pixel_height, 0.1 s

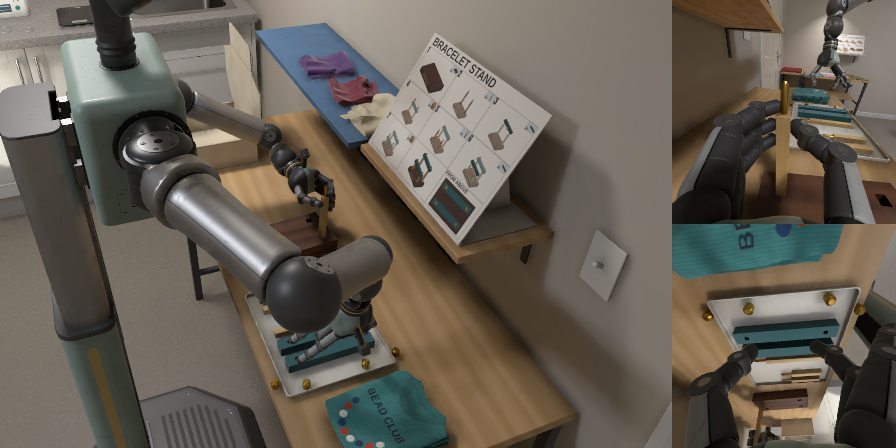R 48 997 886, -11 96 25, -92 -1 -38, 60, tips 0 -40 145, 23 102 130, 0 38 146, -23 103 129. L 1 962 1330, 51 0 -86, -86 1 -51, 12, tips 0 14 145, 23 -11 147, 0 -15 147, -23 -13 147. Base. Camera 1113, 2 61 79, 100 -3 0

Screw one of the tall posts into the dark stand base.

R341338116500500500501t500500501i500501499m500500500r500500500 L323200153500500500488t500492497i500504498m500505498r500507498 B500500500
